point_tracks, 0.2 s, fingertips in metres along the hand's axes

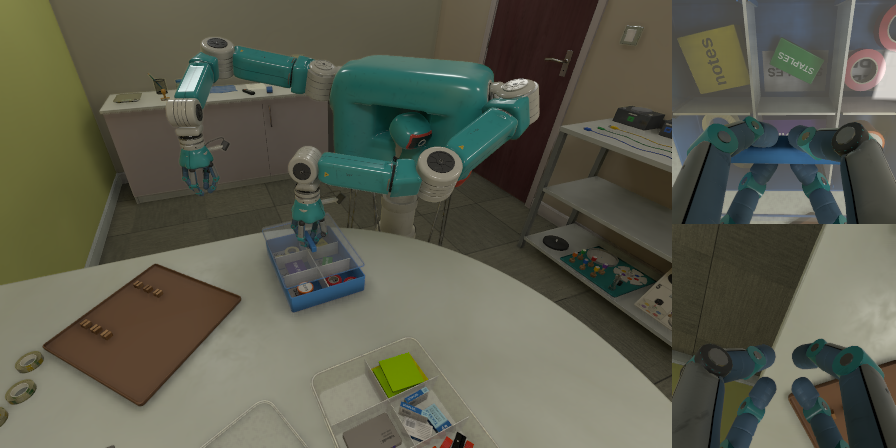R -374 -99 974, 0 83 56, -5 56 -83, 22, tips 0 -18 123, 17 0 123, 0 17 123, -17 0 123. L -69 41 904, -1 82 58, 92 23 -31, 16, tips 0 14 122, 15 0 122, 0 -16 122, -16 0 122. Base. Camera 645, 0 -83 -56
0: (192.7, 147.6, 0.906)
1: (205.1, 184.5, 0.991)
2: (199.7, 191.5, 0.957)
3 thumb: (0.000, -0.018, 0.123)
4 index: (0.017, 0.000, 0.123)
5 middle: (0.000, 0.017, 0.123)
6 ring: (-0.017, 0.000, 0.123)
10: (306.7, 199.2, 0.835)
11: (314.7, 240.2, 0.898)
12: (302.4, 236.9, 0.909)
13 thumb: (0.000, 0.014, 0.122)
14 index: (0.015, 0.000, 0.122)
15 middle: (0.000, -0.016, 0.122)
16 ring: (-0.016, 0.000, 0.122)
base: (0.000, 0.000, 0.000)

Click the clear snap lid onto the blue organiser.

0: (192.7, 147.6, 0.906)
1: (205.2, 184.5, 0.991)
2: (199.8, 191.5, 0.957)
6 ring: (-0.018, 0.000, 0.123)
10: (308.8, 205.0, 0.838)
11: (313.6, 244.8, 0.904)
12: (306.4, 242.9, 0.910)
13 thumb: (0.000, -0.014, 0.101)
14 index: (-0.024, -0.001, 0.087)
15 middle: (0.000, 0.024, 0.085)
16 ring: (0.024, 0.000, 0.086)
